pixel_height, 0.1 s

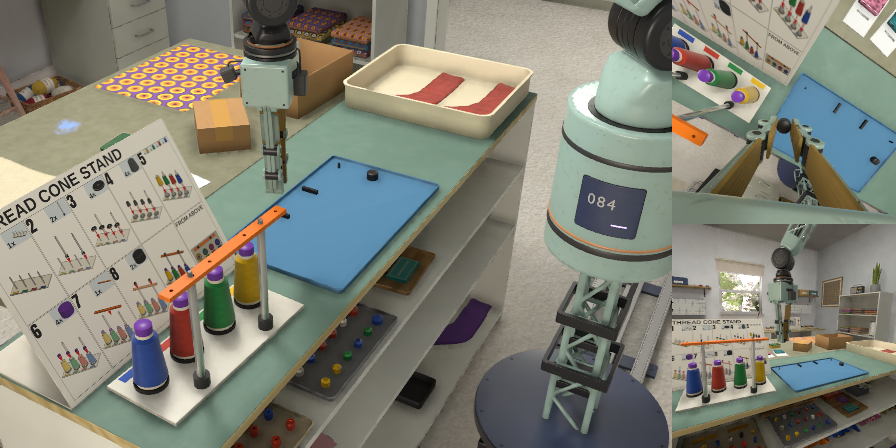R -105 718 1277, 1 100 1, 12 -1 99, 27. Base. Camera 931, 0 54 84, 100 -1 0

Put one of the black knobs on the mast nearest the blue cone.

R257180228498493501491 B500500500
